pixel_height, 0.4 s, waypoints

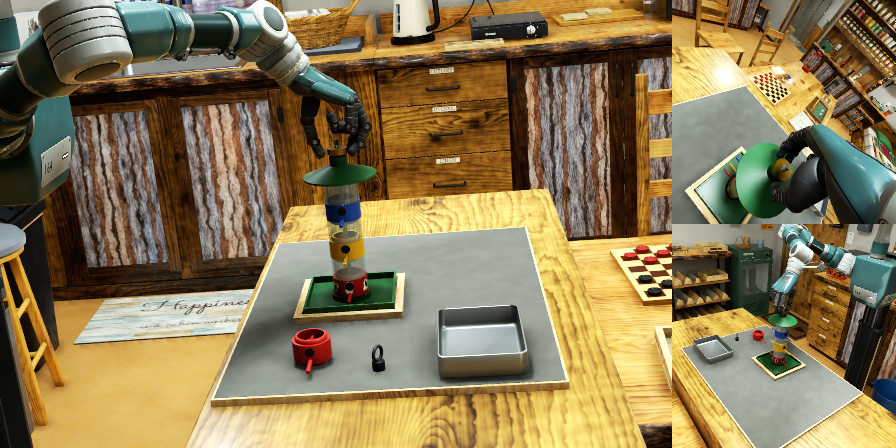R -38 374 1605, -1 100 0, 98 1 20, 33, tips 15 22 124, 24 71 125, 6 71 125, -10 40 66, -22 39 59. Base. Camera 644, -3 30 95, 99 10 0

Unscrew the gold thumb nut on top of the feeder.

R335147269500602500501t499500500i500500500m500500500r500500500l500500500 B500500500
